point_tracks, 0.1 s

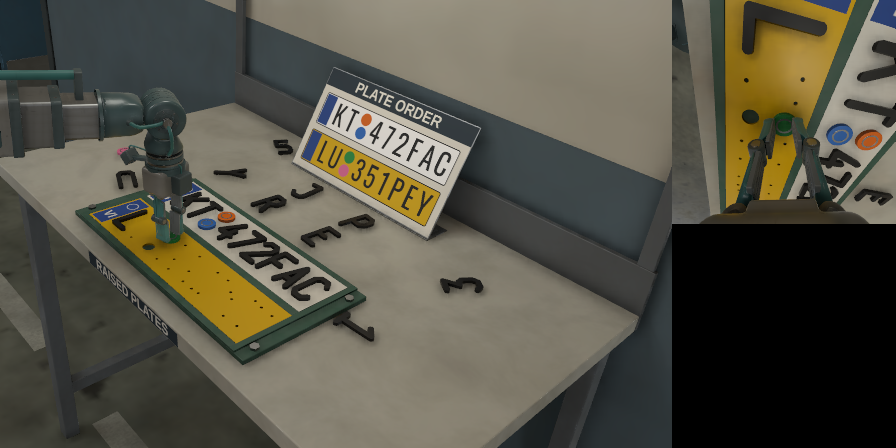R -306 10 1283, -7 86 51, 53 -41 75, 23. Camera 710, 7 -86 -51
0: (164.9, 170.0, 1.221)
1: (160.5, 233.1, 1.267)
2: (176.9, 223.5, 1.299)

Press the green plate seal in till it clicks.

0: (165.0, 163.0, 1.222)
1: (160.0, 226.2, 1.268)
2: (176.4, 217.2, 1.299)
